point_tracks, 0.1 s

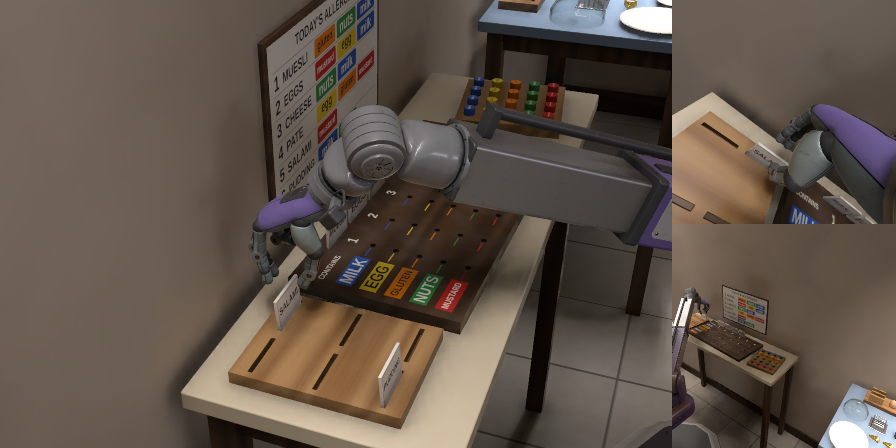R -63 65 1135, 2 84 54, -93 -19 33, 31, tips 15 25 122, 24 70 123, 7 70 123, -9 31 78, -18 32 71. Base. Camera 742, -2 -84 -54
0: (280.6, 192.4, 1.071)
1: (303.7, 277.9, 1.127)
2: (267.6, 269.7, 1.144)
3: (0.015, 0.025, 0.122)
4: (0.024, 0.070, 0.123)
5: (0.007, 0.070, 0.123)
6: (-0.009, 0.031, 0.078)
7: (-0.018, 0.032, 0.071)
base: (0.000, 0.000, 0.000)

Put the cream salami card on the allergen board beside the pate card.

0: (279.8, 194.5, 1.070)
1: (302.8, 280.0, 1.126)
2: (266.7, 271.7, 1.143)
7: (-0.018, 0.032, 0.070)
